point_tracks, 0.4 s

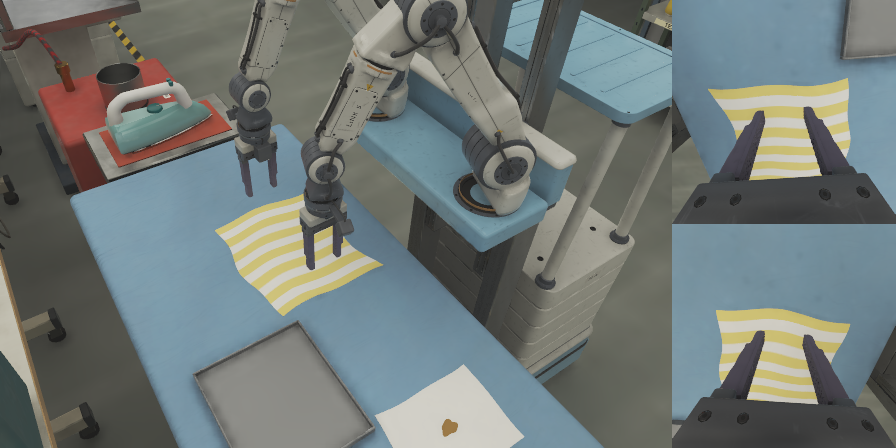R -169 -86 1261, 0 71 70, 83 -39 40, 50. L -24 65 1109, -1 71 70, -83 39 -40, 51. Camera 1745, 0 -71 -70
0: (255.0, 141.8, 1.177)
1: (246.3, 190.7, 1.247)
2: (273.8, 179.5, 1.275)
10: (322.3, 212.0, 1.024)
11: (307.7, 263.3, 1.094)
12: (337.6, 248.6, 1.123)

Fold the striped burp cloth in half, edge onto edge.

0: (257.4, 159.1, 1.208)
1: (248.9, 205.9, 1.278)
2: (275.6, 194.5, 1.307)
10: (323.6, 229.0, 1.057)
11: (309.9, 277.9, 1.127)
12: (338.8, 263.0, 1.155)
